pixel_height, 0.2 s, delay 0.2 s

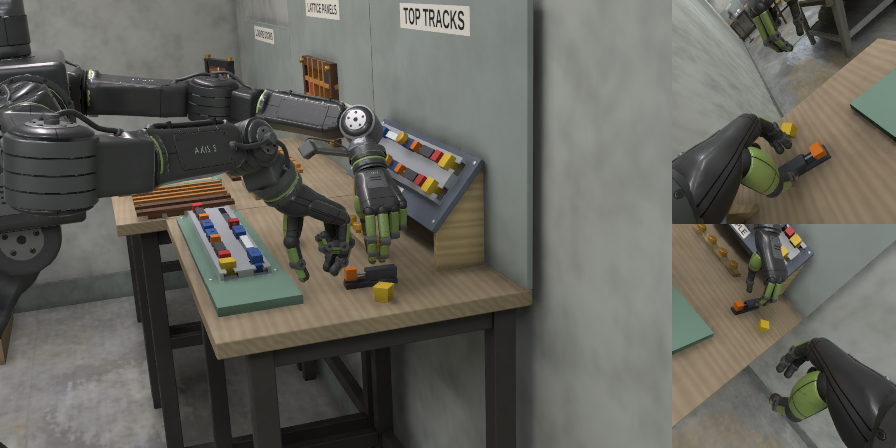R -50 404 1169, 0 100 0, 82 0 57, 31, tips 15 24 124, 24 70 125, 6 70 125, -10 40 66, -22 39 59. L 36 458 1395, 0 100 -2, -21 2 98, 30, tips 15 -24 124, 24 -69 125, 7 -69 125, -10 -41 66, -22 -39 59. Base. Camera 516, -2 28 96, 100 6 0

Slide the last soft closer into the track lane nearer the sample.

R317267112500500500499t500500500i500500500m500500500r500500499l500500500 L373265032500500500501t499500500i500500500m500500500l501500500 B500500500
